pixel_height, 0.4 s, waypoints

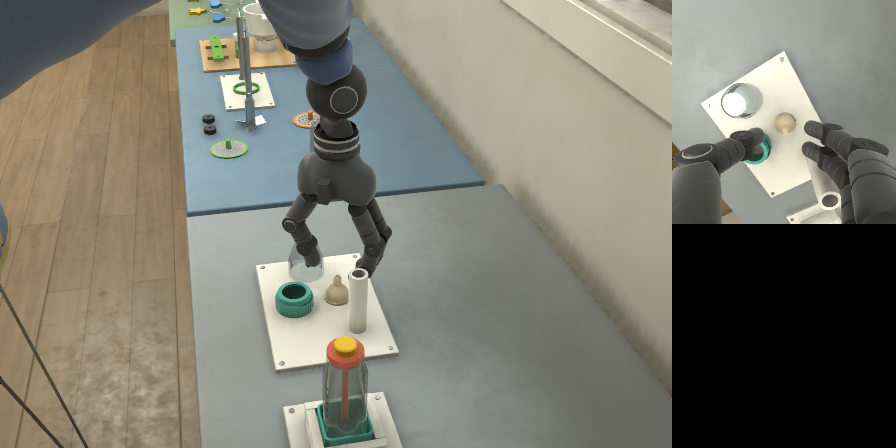R 1 624 861, 0 100 -1, 93 0 -37, 50, tips 0 -37 176, 15 35 178, -15 35 178. Camera 699, 0 55 84, 100 0 0

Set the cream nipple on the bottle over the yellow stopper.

R335281036501500500483t500509500i500490500m500493500
